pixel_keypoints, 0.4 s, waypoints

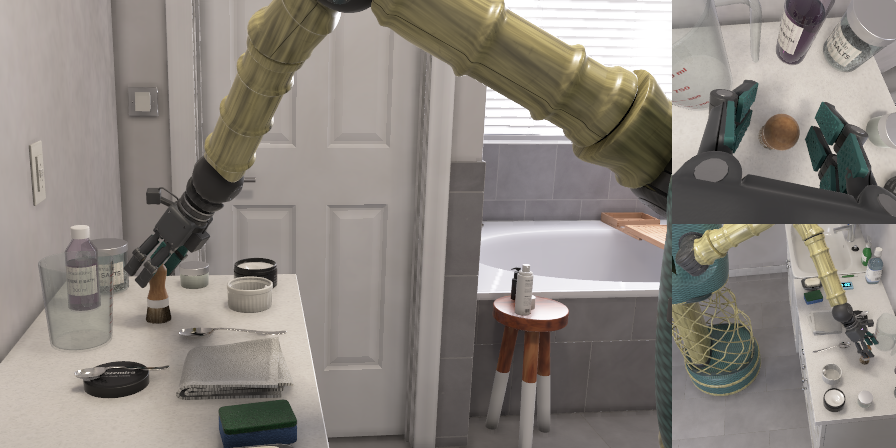R -338 78 1340, -60 68 42, 39 -21 90, 65. Camera 498, 2 -97 -23

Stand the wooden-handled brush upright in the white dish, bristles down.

R349496500309567515324557486
